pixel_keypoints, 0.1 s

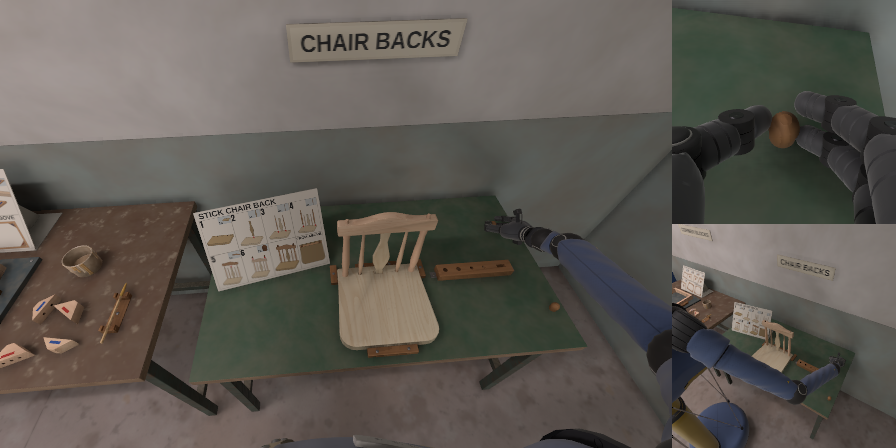R 651 -4 1257, -13 -22 97, 99 -13 10, 18, tips 0 -21 176, 15 18 177, -15 21 178. Base. Camera 997, -1 -66 -75

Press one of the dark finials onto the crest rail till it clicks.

R676499473651491475656489475t500502499i500500500m500496499 B500500500
